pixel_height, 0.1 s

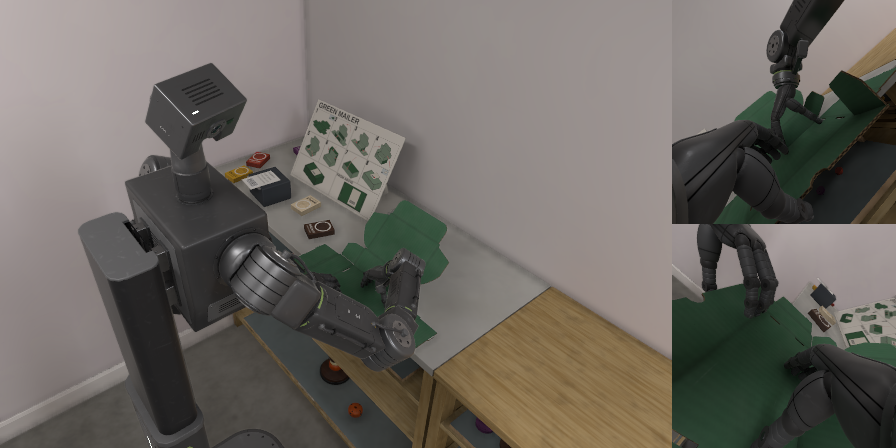R 110 1041 1084, -2 100 3, -58 -3 82, 81, tips 12 -11 103, 18 89 104, 3 90 105, -11 90 102, -24 88 86. L -20 1029 1055, 53 83 19, -75 56 -34, 60, tips 13 -1 104, 18 -73 106, 3 -73 105, -10 -74 102, -24 -76 91. Base. Camera 1053, 0 59 81, 100 0 0

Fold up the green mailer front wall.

R374295005498500499500t500502501i500500501m499501501r500500500l500500500 L331288054500500500486t500495500i500500500m500499500r500500500 B500500500
